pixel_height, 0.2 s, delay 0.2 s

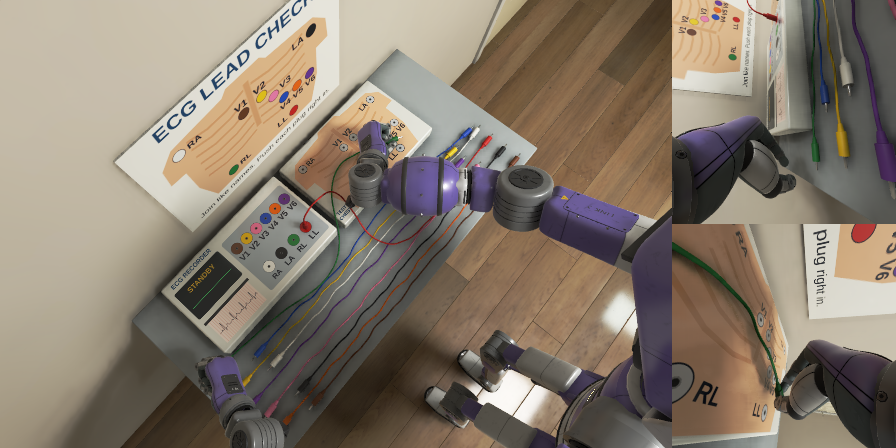R 118 991 504, 64 66 40, -47 -8 88, 1, tips 14 36 124, 16 58 125, 7 45 63, -10 43 56. L -275 994 -28, -70 71 -5, 9 2 -100, 5, tips 15 -32 124, 16 -62 125, 6 -43 74, -10 -40 66. Base. Camera 1054, -1 96 29, 100 1 0

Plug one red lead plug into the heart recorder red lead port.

R389138074497500507499t502510497i501492497m500500500r500500500 L204377060500500500499t500500500i499501500m500500500r500500500 B500500500
